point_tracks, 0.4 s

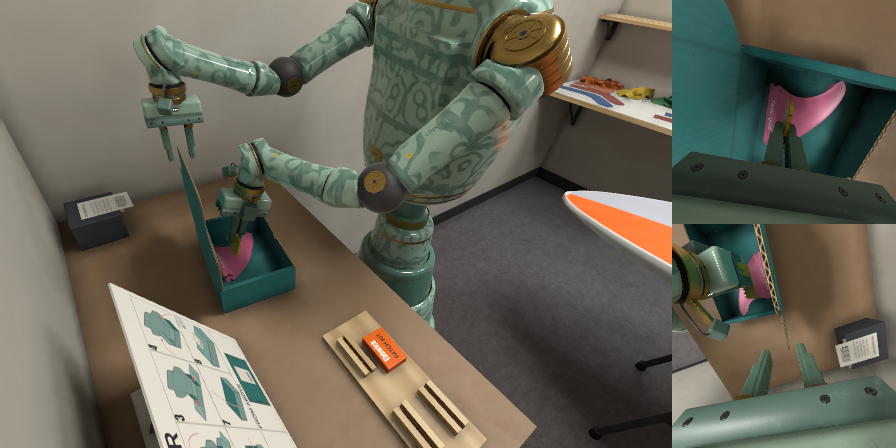R -351 -160 792, -7 80 59, -87 24 -44, 34. L -245 30 845, -36 82 45, 80 2 61, 5. Base. Camera 1422, 8 -78 -62
0: (169.2, 98.6, 0.721)
1: (192.6, 150.5, 0.804)
2: (167.2, 154.2, 0.780)
10: (245.7, 193.1, 0.791)
11: (238.4, 235.6, 0.852)
12: (228.5, 235.6, 0.838)
base: (0.000, 0.000, 0.000)

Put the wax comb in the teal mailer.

0: (169.4, 98.5, 0.721)
1: (192.8, 150.5, 0.803)
2: (167.4, 154.2, 0.780)
10: (245.2, 199.3, 0.799)
11: (237.9, 240.8, 0.861)
12: (227.6, 240.9, 0.845)
base: (0.000, 0.000, 0.001)
